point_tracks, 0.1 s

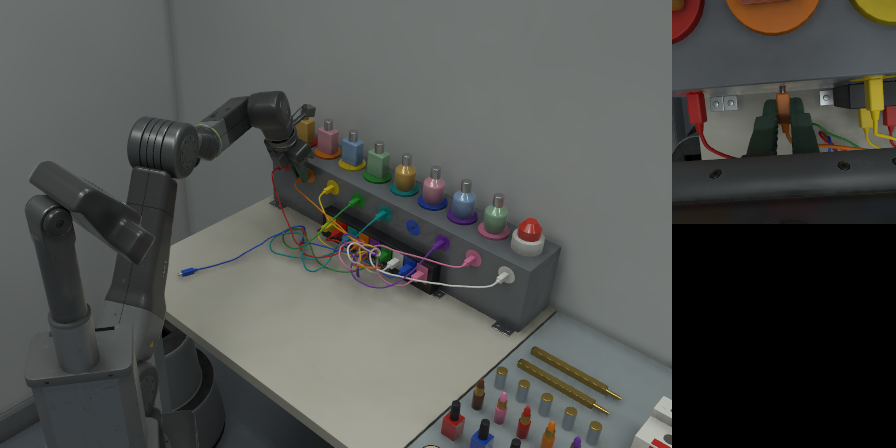R -82 -116 1858, 27 59 76, 73 38 -56, 11. Base. Camera 1068, 2 -83 -55
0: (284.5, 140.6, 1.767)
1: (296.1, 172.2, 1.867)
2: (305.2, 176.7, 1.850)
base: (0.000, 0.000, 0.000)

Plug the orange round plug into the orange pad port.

0: (288.2, 139.1, 1.773)
1: (301.2, 170.9, 1.871)
2: (307.1, 173.9, 1.860)
